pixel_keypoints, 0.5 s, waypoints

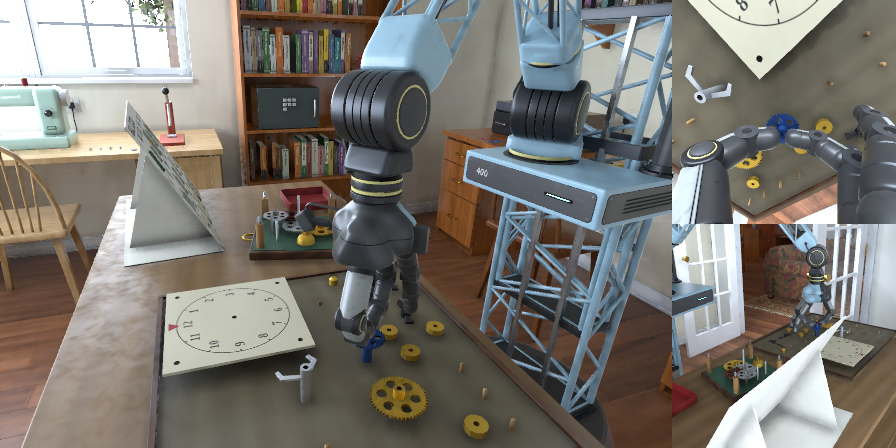R 43 136 558, -2 94 34, 42 -30 85, 5, tips 0 -17 158, 30 94 177, 0 12 160, -30 95 176. Base. Camera 396, 2 -93 -38

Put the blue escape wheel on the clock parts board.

R536531502528666498536649505t500498500i500500500m500502500r500500500 B500500500
